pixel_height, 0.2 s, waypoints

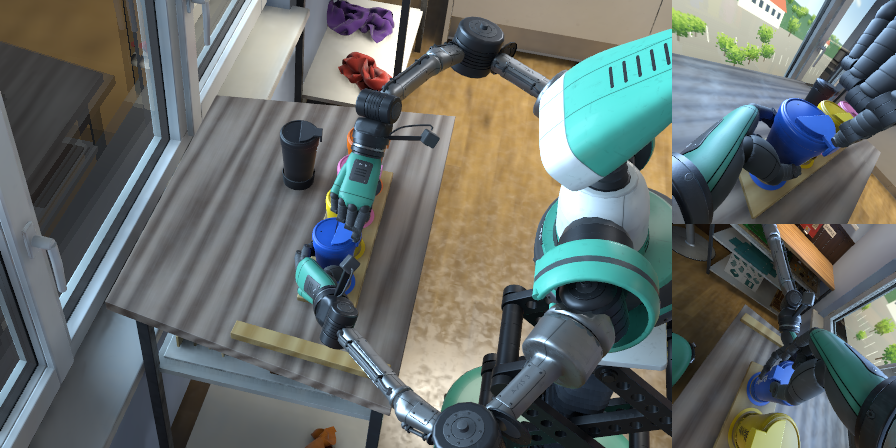R 104 1152 1091, 0 100 0, -32 0 -95, 24, tips 15 19 124, 15 74 125, 7 44 75, -10 40 66, -22 39 60. L 60 1250 1099, 43 42 80, 88 0 -47, 61, tips 16 -10 124, 23 -86 125, 7 -85 125, -10 -43 56, -22 -42 51. Base. Camera 1333, 4 72 69, 100 -5 0

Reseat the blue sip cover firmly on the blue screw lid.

R360227180500498500499t500500500i500500500m500500500r500500500l500500500 L333257083500500500485t504442477i498530495m499529491r500500500l501501501 B500500500
